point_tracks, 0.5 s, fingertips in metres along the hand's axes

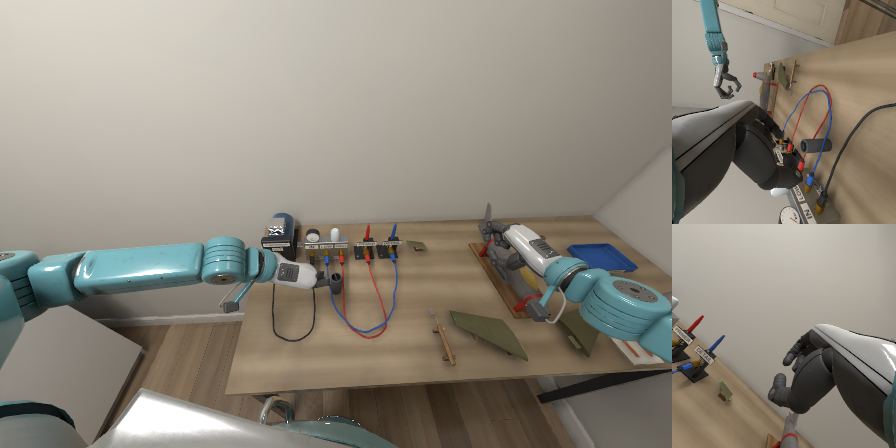R 354 51 527, -14 15 98, -18 -98 12, 8, tips 18 31 106, 18 63 108, 6 44 74. L -65 134 559, 15 22 96, -98 -10 18, 17, tips 17 -25 106, 17 -70 108, 6 -43 74. Base. Head 12 44. Camera 640, 0 -72 -70
0: (537.3, 241.2, 0.410)
1: (486.8, 250.6, 0.525)
2: (483.7, 239.0, 0.529)
3 thumb: (0.018, 0.031, 0.106)
4 index: (0.018, 0.063, 0.108)
5 middle: (0.006, 0.044, 0.074)
10: (292.9, 277.0, 0.444)
11: (301.8, 275.5, 0.563)
12: (316.0, 277.6, 0.556)
13 thumb: (0.017, -0.025, 0.106)
14 index: (0.017, -0.070, 0.108)
15 middle: (0.006, -0.043, 0.074)
base: (0.000, 0.000, 0.000)
head: (0.210, 0.769)

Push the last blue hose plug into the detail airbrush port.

0: (537.2, 241.2, 0.410)
1: (486.8, 250.5, 0.526)
2: (483.8, 239.1, 0.529)
3 thumb: (0.018, 0.030, 0.106)
4 index: (0.018, 0.063, 0.107)
5 middle: (0.006, 0.044, 0.075)
10: (267.9, 280.8, 0.438)
11: (282.4, 279.8, 0.556)
12: (296.5, 282.1, 0.550)
13 thumb: (0.017, -0.024, 0.106)
15 middle: (0.006, -0.043, 0.075)
